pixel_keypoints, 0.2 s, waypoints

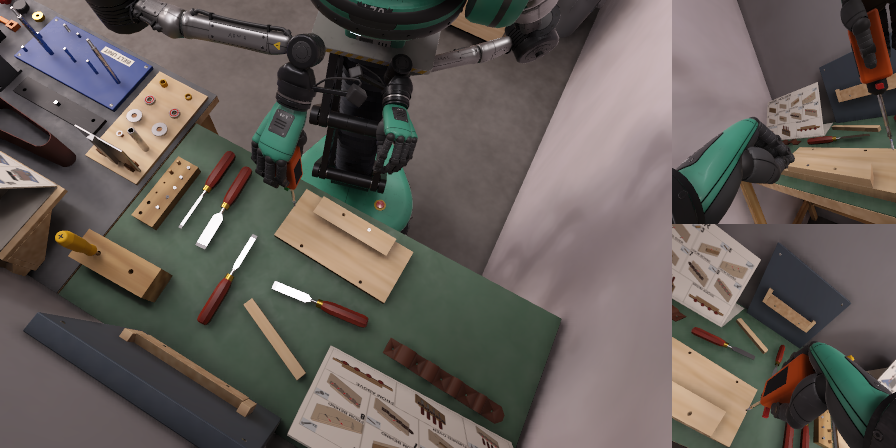R -89 -96 749, -3 45 89, -49 77 -40, 36, tips 10 16 124, 19 66 126, 5 68 126, -13 64 122, -28 61 109. L 96 -127 883, -27 86 42, -23 -49 84, 0, tips 13 -49 121, 22 -49 125, 3 -49 124, -13 -51 122, -28 -53 110. Base. Camera 1732, 4 -33 -94

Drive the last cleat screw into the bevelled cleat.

R481366495487415492477439500t504541487i501476491m499485494r501494498l500500500 L560335500540411500543416500t507470480i497521488m501510494r500499500l500500500
